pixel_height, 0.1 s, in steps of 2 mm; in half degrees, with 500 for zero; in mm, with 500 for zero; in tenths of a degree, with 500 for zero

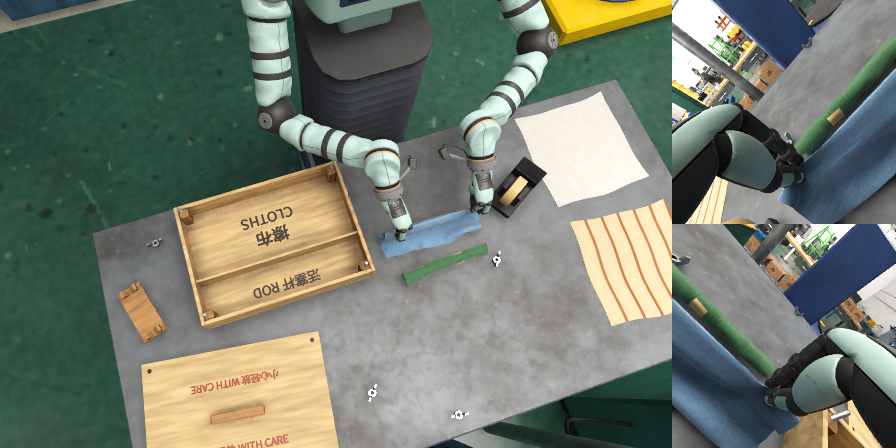R 166 1158 356, 7 98 -18, 33 -19 -92, 0, tips 12 30 105, 18 41 105, 3 41 105. L 350 1157 417, 5 98 -19, -25 19 95, 0, tips 12 -29 105, 19 -40 105, 4 -40 107. Base. Camera 2091, 1 95 31, 100 -1 0

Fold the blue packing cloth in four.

R397229462499500499501t501514495i499493497m501495498 L471206462500500500500t501488495i499506497m500505497 B500500500
